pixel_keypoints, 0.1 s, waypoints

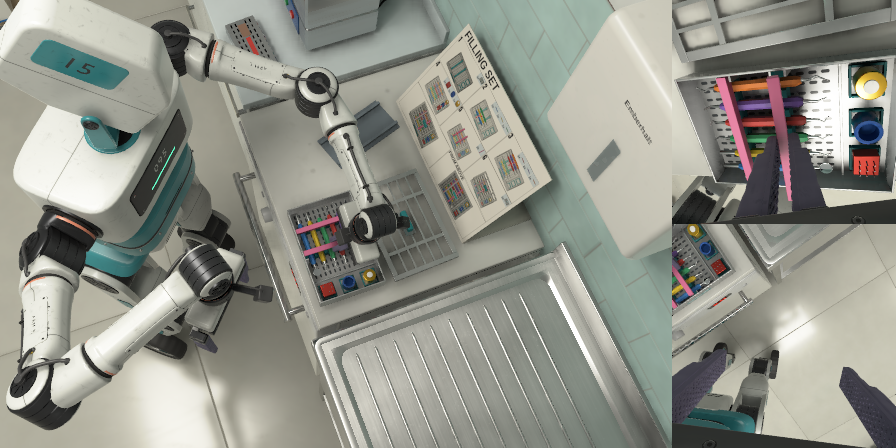R -199 159 1251, -3 35 93, -36 87 -34, 128. L 3 44 1606, -31 19 93, 31 95 -9, 11. Base. Camera 1576, 3 -35 -93

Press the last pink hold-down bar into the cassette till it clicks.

R382604500 L517515505501534505499523505 B500500500
